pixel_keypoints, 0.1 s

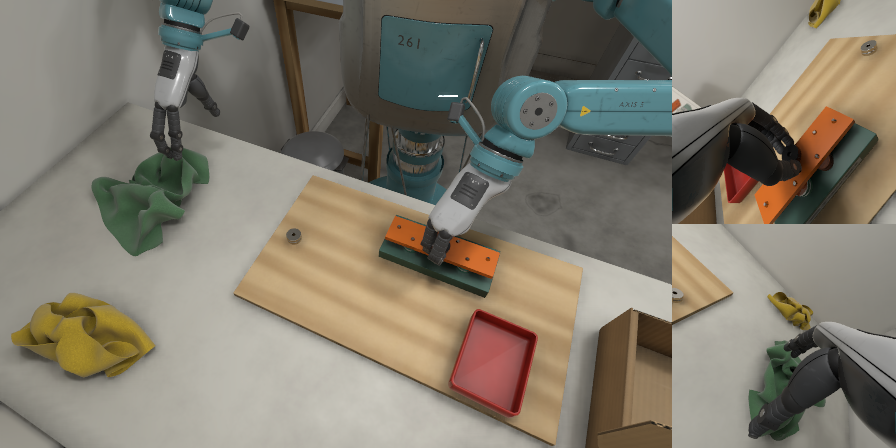R -250 -165 688, 5 56 82, -44 75 -49, 96, tips 15 -12 123, 21 106 124, 4 106 125. L 161 28 593, 5 55 83, 63 -66 41, 20, tips 14 -29 124, 21 -64 126, 4 -63 125. Base. Camera 592, -5 -56 -83

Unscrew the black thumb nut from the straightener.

R332271500 L619453500604517497604537501t503486496i499510497m500505498 B500500500
